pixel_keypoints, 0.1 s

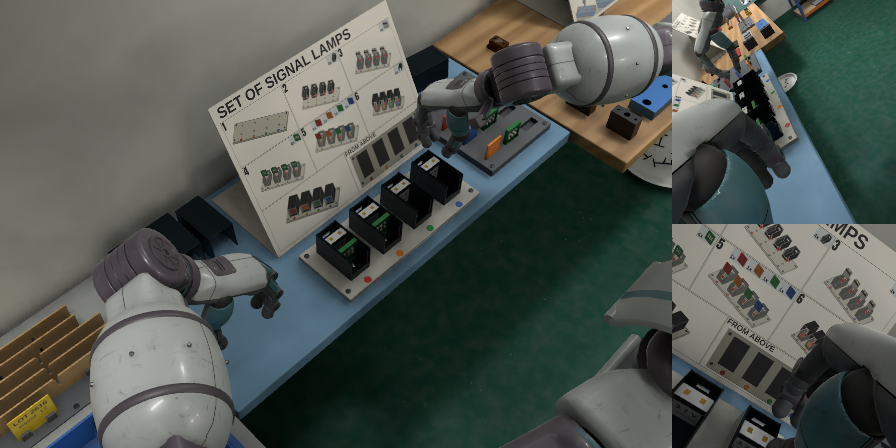R 188 -148 1471, -2 62 78, -71 -56 43, 21, tips 21 38 153, 30 79 155, 6 79 155. L -137 144 1174, 0 62 79, -71 55 -43, 62, tips 21 -16 153, 30 -99 155, 5 -99 155. Base. Camera 1173, 0 -62 -78

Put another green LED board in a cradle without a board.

R625281518627364516608345518t500501500i500500500m500500500 L398575500383672499428618501t500500500i500500500m500500500 B500500500
